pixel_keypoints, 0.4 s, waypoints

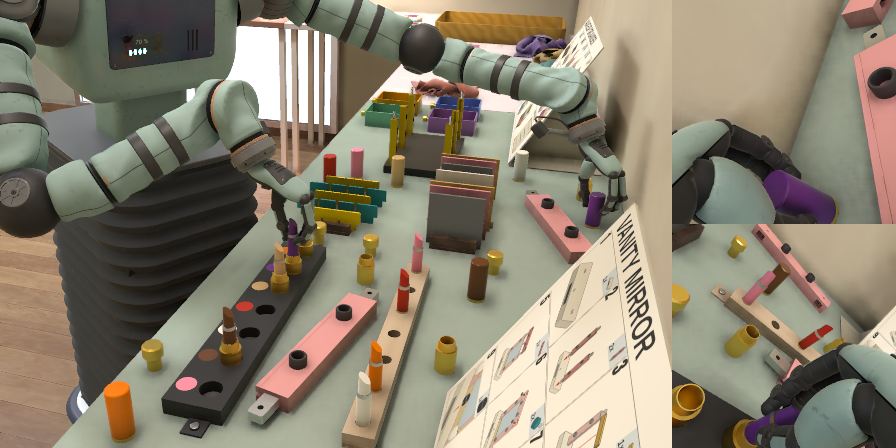R -63 16 966, -1 90 43, 87 23 -45, 7, tips 13 30 105, 20 49 105, 6 52 105. L 456 -33 1174, -2 90 44, -62 -35 70, 24, tips 13 -21 104, 20 -58 105, 6 -57 105. Base. Camera 513, 1 -90 -43

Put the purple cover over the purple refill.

R454415507450528505461532509t502514495i498493498m500493497 L771373500750466495764474505t500495499i500503499m500504499 B500500500
